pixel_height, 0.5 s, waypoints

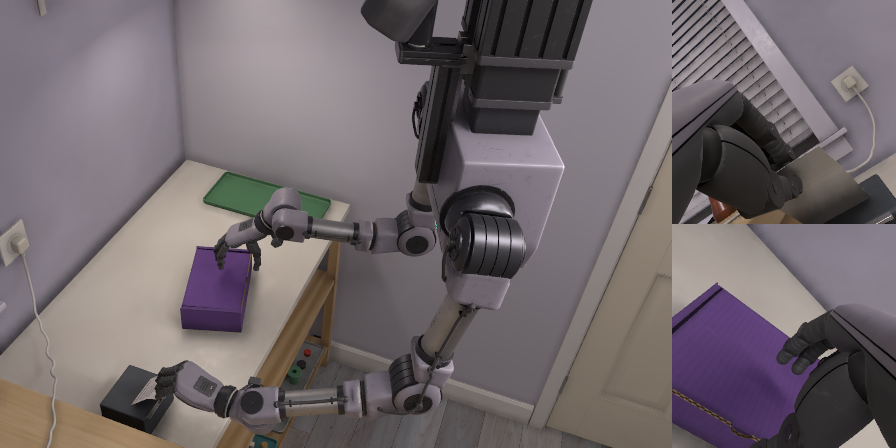R -159 1258 1334, -5 100 0, -100 -5 3, 73, tips 15 3 125, 24 90 126, 5 91 126, -15 91 122, -37 90 109. L -269 1232 937, -77 58 27, 54 82 -19, 0, tips 15 -38 124, 21 -50 125, 5 -51 125, -11 -47 121, -28 -48 109. Base. Camera 1380, 5 64 77, 100 -7 0

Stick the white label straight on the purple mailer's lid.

R258260166496482517499t500500500i500500500m500500500r500499500l500500500 L164365201500500500500t501496499i499504499m500501500r500500500l500500500
